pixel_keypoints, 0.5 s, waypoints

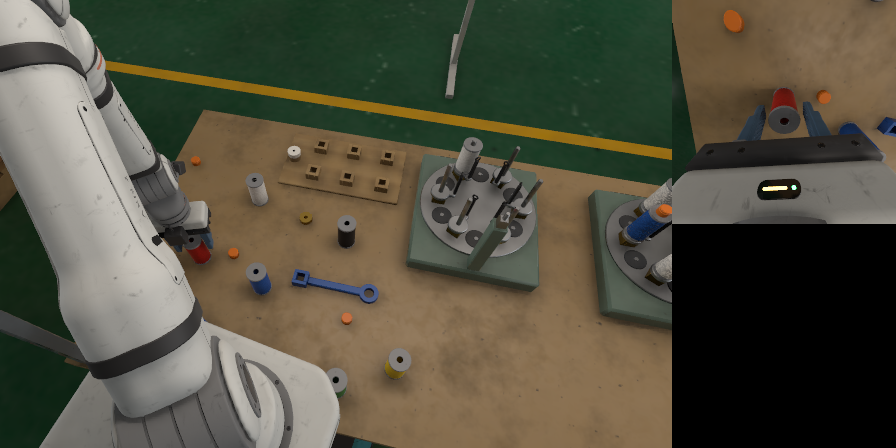R -297 42 841, 1 51 86, 99 -10 5, 54. Base. Camera 1605, -1 -51 -86

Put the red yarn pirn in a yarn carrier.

R338482500346530501370526499 B500500500
